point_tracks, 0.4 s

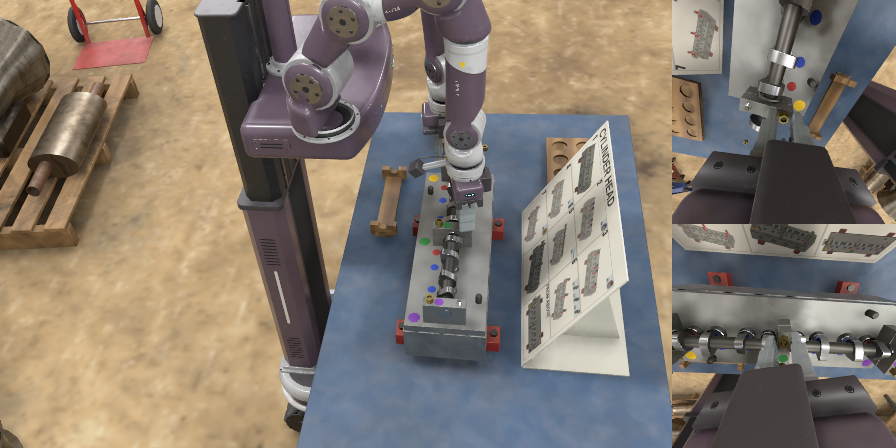R 249 -9 1421, 12 71 69, 6 69 -72, 22. L 236 -148 1566, 12 71 69, -99 4 13, 22. Base. Camera 1196, -12 -71 -69
0: (464.1, 171.3, 1.337)
1: (462.2, 211.1, 1.436)
2: (466.3, 226.1, 1.405)
10: (444.9, 107.2, 1.483)
11: (435.8, 153.9, 1.569)
12: (455.9, 152.9, 1.563)
base: (0.000, 0.000, 0.000)

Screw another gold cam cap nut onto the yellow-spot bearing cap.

0: (464.1, 156.4, 1.313)
1: (462.2, 197.8, 1.412)
2: (466.4, 212.8, 1.381)
10: (449.0, 89.7, 1.482)
11: (438.6, 138.0, 1.567)
12: (460.9, 135.7, 1.563)
